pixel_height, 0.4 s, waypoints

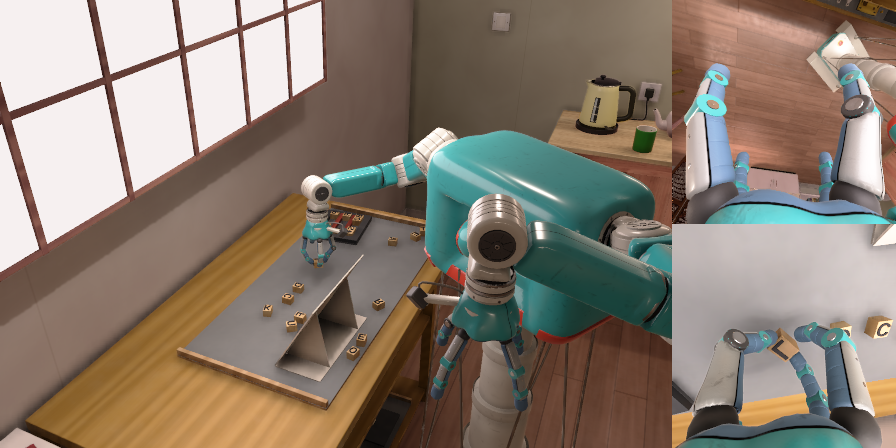R -71 974 1511, -1 99 -11, -98 -3 -20, 23, tips 0 -19 123, 23 0 123, 0 17 123, -98 0 106. L 180 582 628, 0 100 0, -55 0 84, 126, tips 0 73 123, 73 0 123, 0 -73 123, -73 0 123. Base. Camera 1043, -1 49 87, 100 2 0

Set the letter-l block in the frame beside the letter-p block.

R325231070500531505486t500505498i500500500m500492497r500500500 L478367462 B500500500
